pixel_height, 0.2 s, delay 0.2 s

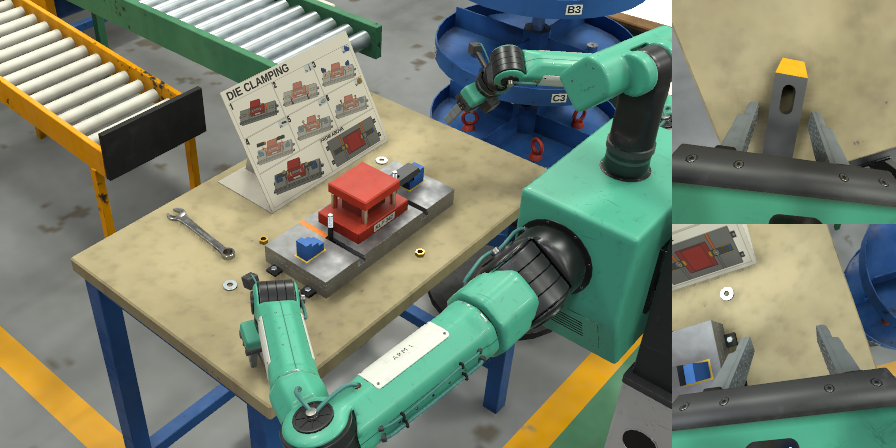R 293 1089 1825, -38 82 43, 76 1 65, 70. L -133 1229 1168, -12 95 29, 93 0 36, 56. Base. Camera 1245, 0 62 79, 100 1 0

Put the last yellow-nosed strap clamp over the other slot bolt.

R460112156 L269355016500500500445 B500500500
